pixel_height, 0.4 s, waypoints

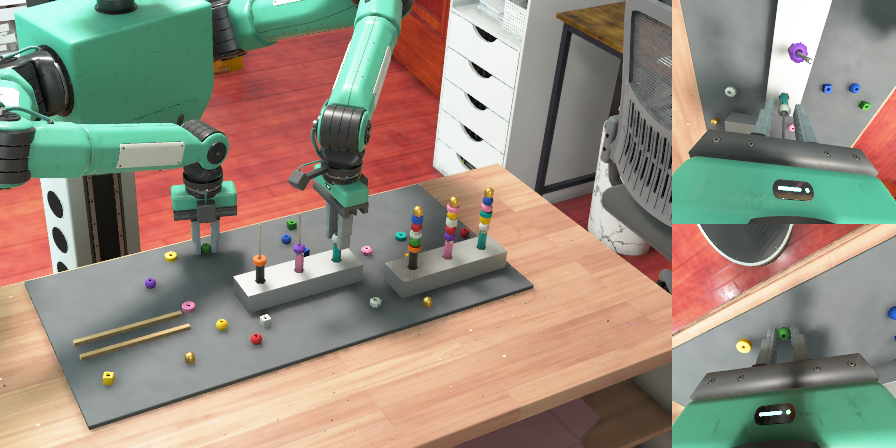R -195 1012 1473, 0 100 0, 97 0 22, 20. L 41 940 1411, 0 100 -1, -49 0 87, 29. Camera 1035, 2 54 84, 100 -4 0

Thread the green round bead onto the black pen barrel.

R205244024500499500495 L337235095
